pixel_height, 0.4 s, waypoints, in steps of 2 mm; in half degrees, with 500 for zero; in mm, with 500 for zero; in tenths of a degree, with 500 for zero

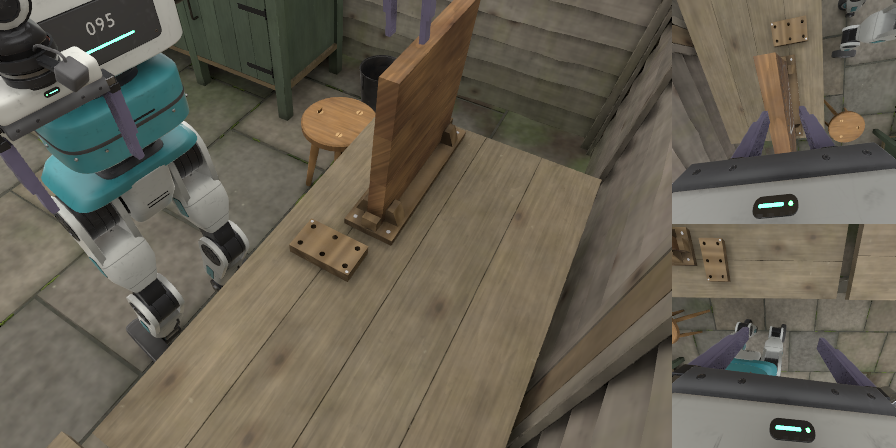R -348 473 465, 0 100 0, -64 0 -77, 128. L 131 432 790, 7 100 -3, -85 7 53, 56. Base. Camera 1596, 0 78 62, 100 0 0

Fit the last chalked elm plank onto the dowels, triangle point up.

R093173562500500500500 L360022595489500484500 B500500500
